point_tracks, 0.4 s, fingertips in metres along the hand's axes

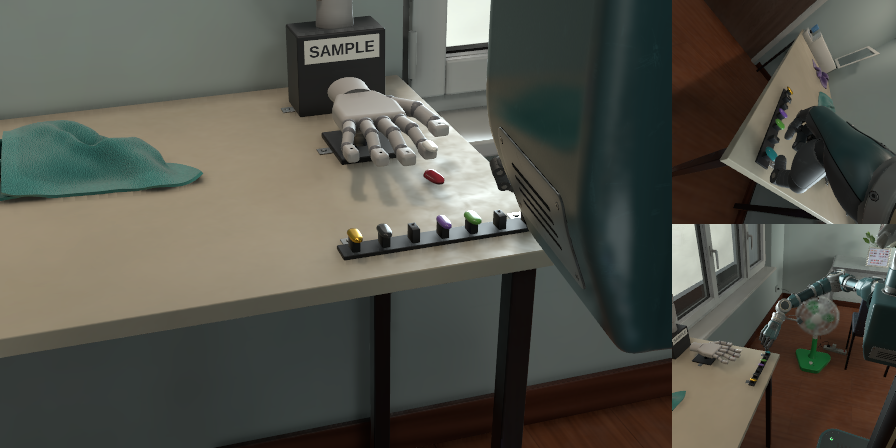R 213 -36 1126, -19 74 64, -95 2 -31, 15, tips 18 26 107, 18 68 108, 6 43 74, -10 40 66, -21 39 59. Base. Camera 534, -2 -89 -46
0: (563.5, 102.1, 1.049)
1: (540.9, 190.5, 1.131)
2: (512.9, 190.8, 1.121)
3 thumb: (0.018, 0.026, 0.107)
4 index: (0.018, 0.068, 0.108)
5 middle: (0.006, 0.043, 0.074)
6 ring: (-0.010, 0.040, 0.066)
7 little: (-0.021, 0.039, 0.059)
base: (0.000, 0.000, 0.000)

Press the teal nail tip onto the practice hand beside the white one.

0: (558.5, 109.8, 1.029)
1: (543.0, 184.2, 1.127)
2: (513.1, 185.1, 1.121)
3 thumb: (0.017, 0.026, 0.106)
4 index: (0.017, 0.067, 0.108)
